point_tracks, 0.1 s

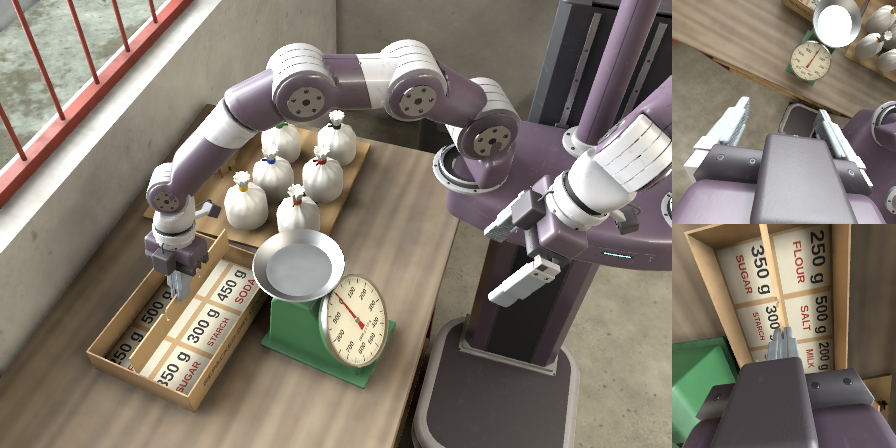R -277 118 1174, -7 78 62, -91 -31 28, 2. L 210 50 842, -46 55 70, 10 -75 66, 94. Base. Camera 1862, -1 -66 -75
0: (174.6, 237.9, 1.099)
1: (184.9, 291.5, 1.171)
2: (174.7, 287.4, 1.177)
10: (565.5, 208.7, 0.758)
11: (496.7, 228.3, 0.879)
12: (502.7, 298.7, 0.804)
base: (0.000, 0.000, 0.000)

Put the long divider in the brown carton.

0: (176.8, 238.4, 1.106)
1: (185.7, 292.2, 1.176)
2: (176.2, 288.4, 1.182)
10: (565.5, 208.3, 0.758)
11: (496.7, 228.1, 0.879)
12: (502.7, 298.4, 0.804)
